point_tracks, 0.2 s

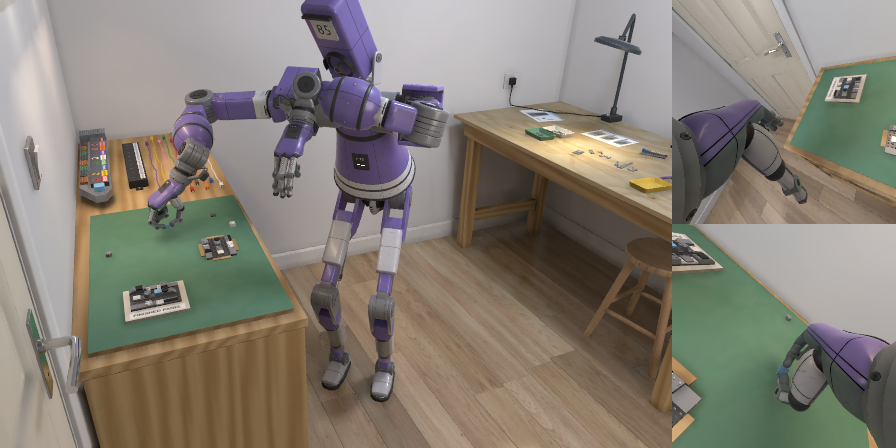R -474 12 1580, 1 90 44, -85 24 -47, 4, tips 18 33 106, 18 59 108, 7 45 63, -10 42 56. L -113 -100 1329, 0 89 46, 31 -43 84, 96, tips 15 12 123, 21 -106 124, 4 -106 125, -13 -107 122. Base. Camera 766, 0 -89 -46
0: (160.3, 187.9, 1.527)
1: (170.9, 226.3, 1.585)
2: (162.3, 228.4, 1.574)
3: (0.018, 0.033, 0.106)
4: (0.018, 0.059, 0.108)
5: (0.007, 0.045, 0.063)
6: (-0.010, 0.042, 0.056)
10: (285.1, 132.1, 1.274)
11: (296.4, 172.2, 1.378)
12: (277.4, 190.3, 1.280)
13: (0.015, 0.012, 0.123)
14: (0.021, -0.106, 0.124)
15: (0.004, -0.106, 0.125)
16: (-0.013, -0.107, 0.122)
base: (0.000, 0.000, 0.000)

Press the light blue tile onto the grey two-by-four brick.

0: (177.6, 191.1, 1.509)
1: (187.2, 230.2, 1.565)
2: (180.0, 231.8, 1.557)
3: (0.018, 0.036, 0.104)
4: (0.019, 0.055, 0.105)
10: (285.1, 132.2, 1.274)
11: (296.4, 172.3, 1.377)
12: (277.4, 190.4, 1.279)
